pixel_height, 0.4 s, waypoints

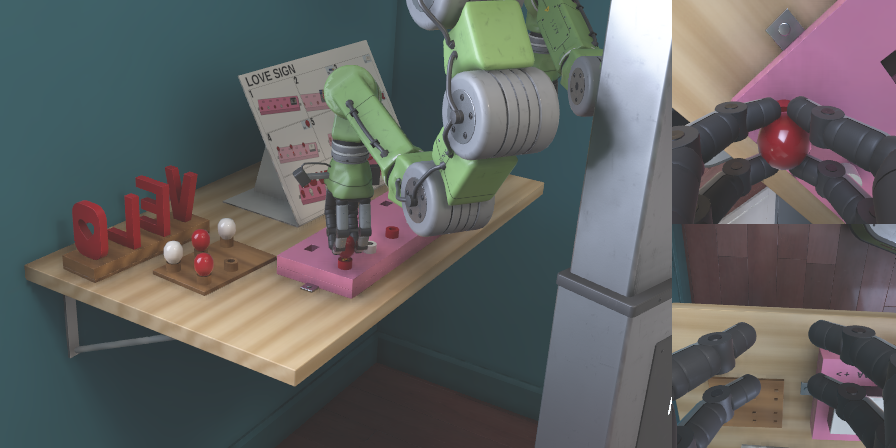R 404 557 1797, 0 100 0, -48 0 -88, 30, tips 18 -23 146, 18 23 147, -18 23 146, -18 -23 147. L 42 656 1432, 0 100 0, -24 0 97, 3, tips 19 9 146, 18 -10 145, -18 -10 145, -18 10 145. Base. Camera 732, 2 40 92, 100 -4 0

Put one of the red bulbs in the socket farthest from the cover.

R532125174500500500501t500499500i500500500m500501500r500500500 L345244075500609500497t499496499i500508497m500508497r500492497 B500500500
